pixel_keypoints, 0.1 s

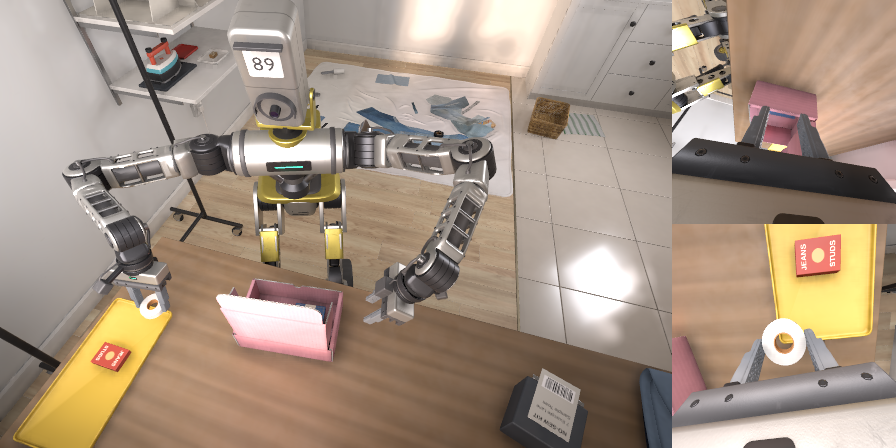R -441 192 844, -3 82 57, -99 -12 11, 55. L 78 188 778, -49 50 71, -15 76 -64, 40. Base. Camera 850, 0 -65 -76

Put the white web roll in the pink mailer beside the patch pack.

R325547505350607506325601505 L568595500 B500500500
